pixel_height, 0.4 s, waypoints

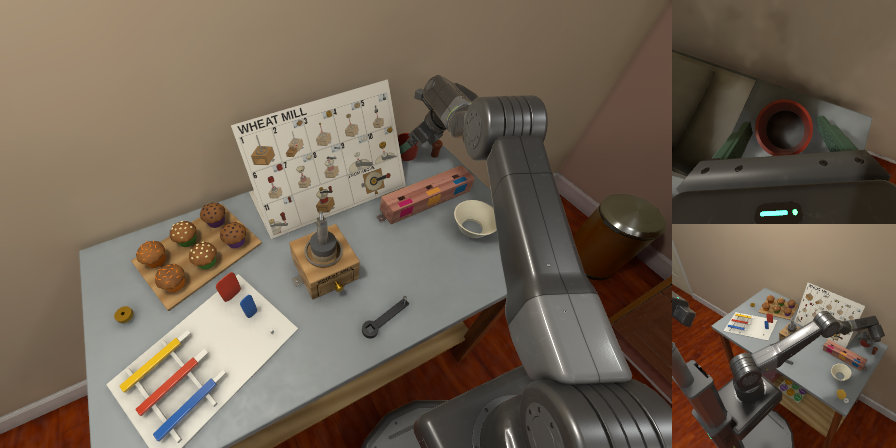R 214 721 883, -43 84 34, 62 0 79, 94. Base. Camera 764, -1 79 62, 100 1 0

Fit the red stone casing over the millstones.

R407142042500500500474 B500500500
